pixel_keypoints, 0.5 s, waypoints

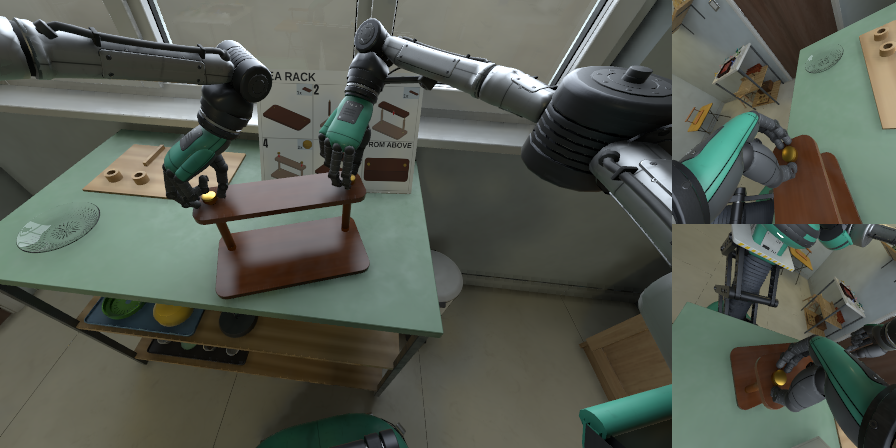R 25 -95 518, -3 66 75, -49 64 -59, 29, tips 15 25 124, 24 69 126, 7 69 125, -10 41 66, -21 39 60. L -231 -52 471, -3 66 75, 90 -30 31, 29, tips 15 -25 124, 23 -68 126, 6 -68 125, -10 -40 66, -22 -39 59. Base. Head -11 41. Camera 496, 2 -67 -75

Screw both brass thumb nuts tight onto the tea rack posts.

R518339500515422486510432514t501515497i499489498m499491498r500500497l500500497 L344365499378455491364460506t500490498i500507498m500507498r500500497l501499498 B500500500
